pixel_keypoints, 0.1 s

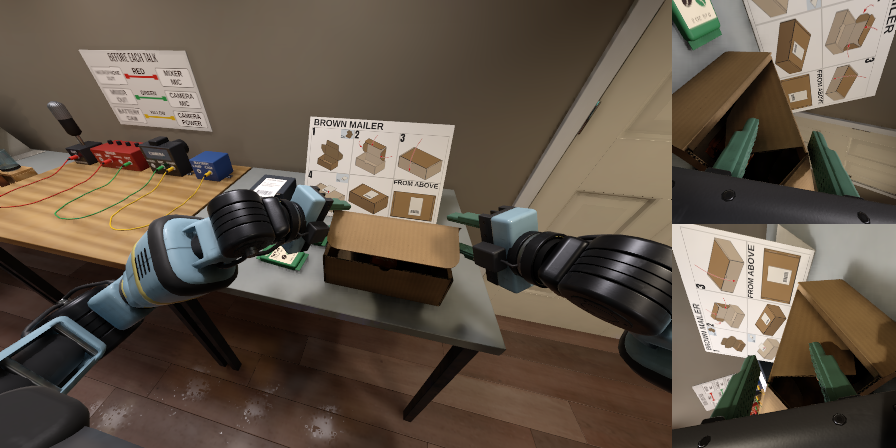R 226 17 415, -24 -19 95, 29 92 26, 52. L 2 -13 462, 61 -6 79, 45 -80 -41, 52. Base. Camera 446, 0 -78 -63

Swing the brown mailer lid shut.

R687562508618504508622546502 L453511507504485510492518499 B500500500
